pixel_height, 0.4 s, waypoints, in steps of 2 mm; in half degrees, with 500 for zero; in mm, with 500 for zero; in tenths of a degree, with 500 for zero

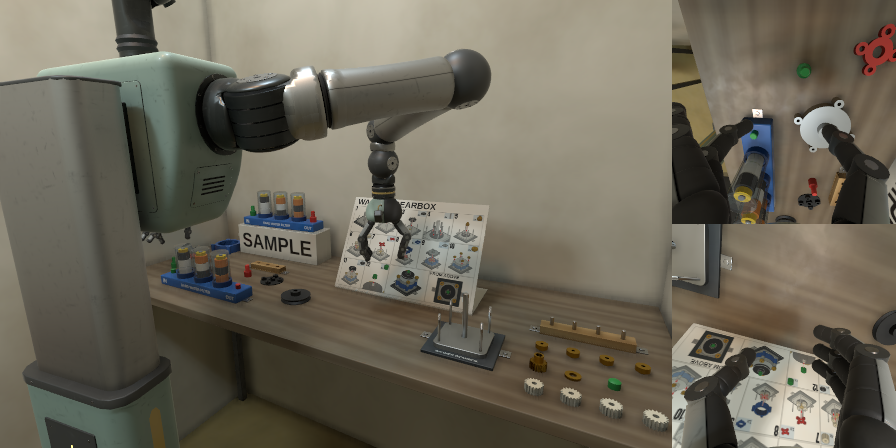R 116 307 976, 1 100 0, -98 1 19, 66, tips 0 -43 145, 23 41 146, 0 42 146, -23 41 146. L -592 341 1347, -4 100 -6, 58 7 82, 81, tips 0 55 145, 23 -103 129, 0 -44 146, -23 -103 129. Base. Camera 1291, -1 22 97, 100 3 0

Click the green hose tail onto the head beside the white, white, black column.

R383252492500500500499t500500500i500500500m500501500r500501500 L171245452500499502471t500486500i500500500m500516501r500500500 B500500500
